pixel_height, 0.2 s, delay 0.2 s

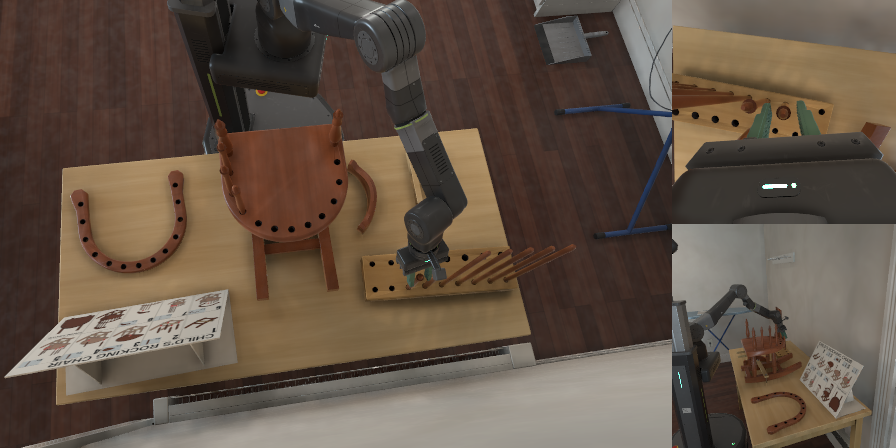R 285 1140 238, 13 93 -35, -94 0 -35, 36. Base. Camera 1303, 7 95 31, 100 -7 0

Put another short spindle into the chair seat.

R418277164500500500464
